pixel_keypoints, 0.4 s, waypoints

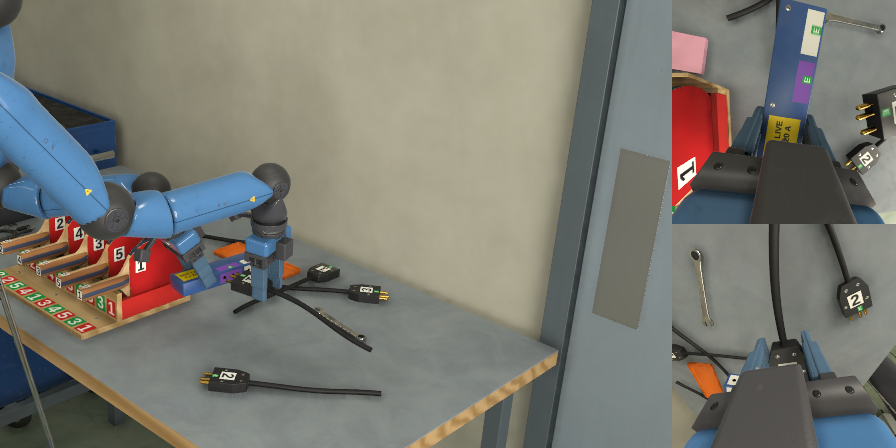R -134 123 1875, -6 89 45, -47 38 -80, 48. L -277 103 1971, 34 74 58, 59 31 -74, 56. Base. Camera 959, 6 -93 -37

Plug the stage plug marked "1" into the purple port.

R429520506442595499420610508 L339508499373581501357565498 B500500500
